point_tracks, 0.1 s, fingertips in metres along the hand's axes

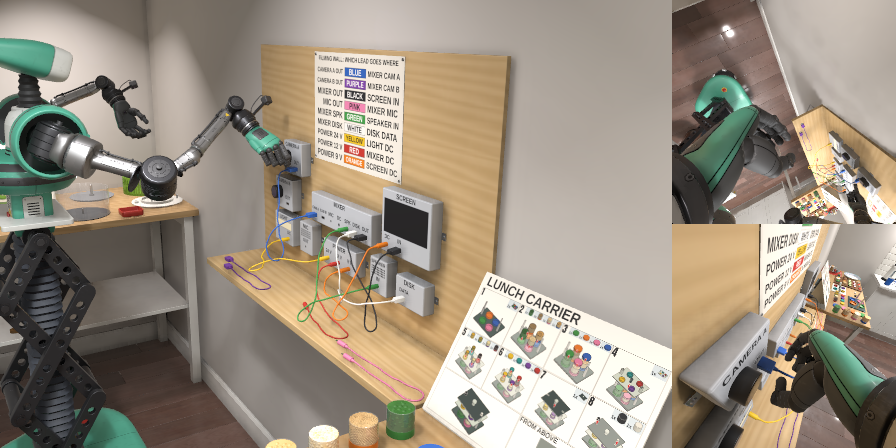R -157 -169 1997, 36 80 47, 59 20 -78, 16, tips 17 25 106, 17 68 108, 6 43 74, -10 41 65, -21 40 59. L -667 -344 2379, 78 36 -51, 6 -85 -52, 20, tips 15 -29 124, 21 -64 125, 4 -65 125, -12 -65 122, -28 -67 109. Base. Camera 737, 1 -96 -28
0: (265.2, 130.5, 1.940)
1: (278.7, 165.0, 2.011)
2: (285.1, 166.6, 1.983)
3 thumb: (0.017, 0.025, 0.106)
4 index: (0.017, 0.068, 0.108)
5 middle: (0.006, 0.043, 0.074)
6 ring: (-0.010, 0.041, 0.065)
7 little: (-0.021, 0.040, 0.059)
10: (123.9, 115.5, 2.440)
11: (144.7, 119.9, 2.368)
12: (145.7, 130.4, 2.389)
13 thumb: (0.015, -0.029, 0.124)
14 index: (0.021, -0.064, 0.125)
15 middle: (0.004, -0.065, 0.125)
16 ring: (-0.012, -0.065, 0.122)
17 little: (-0.028, -0.067, 0.109)
base: (0.000, 0.000, 0.000)

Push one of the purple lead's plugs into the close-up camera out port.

0: (254.0, 126.9, 1.916)
1: (266.5, 161.4, 1.991)
2: (274.2, 162.8, 1.966)
6 ring: (-0.010, 0.041, 0.066)
7 little: (-0.021, 0.039, 0.060)
10: (123.7, 115.4, 2.439)
11: (144.5, 119.8, 2.367)
12: (145.5, 130.4, 2.388)
